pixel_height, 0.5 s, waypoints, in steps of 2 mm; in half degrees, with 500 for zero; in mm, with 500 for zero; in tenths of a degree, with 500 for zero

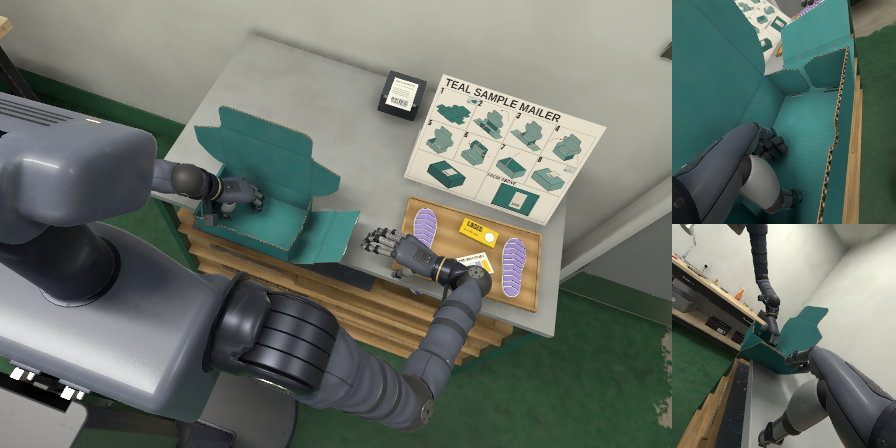R 201 952 404, -50 82 28, -71 -57 42, 96, tips 16 -10 124, 21 105 124, 4 106 125, -12 106 122, -28 104 102. L -146 1019 551, 0 100 0, -91 0 -41, 54, tips 15 -10 124, 21 -80 125, 4 -79 125, -13 -81 122, -27 -82 109. Base. Camera 1856, 8 88 46, 100 -10 0

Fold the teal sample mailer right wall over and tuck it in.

R375258447500499500453t499528501i500474501m500475500r500477500l500480507 L242215411500500500485t501490500i500502500m500500500r500500500
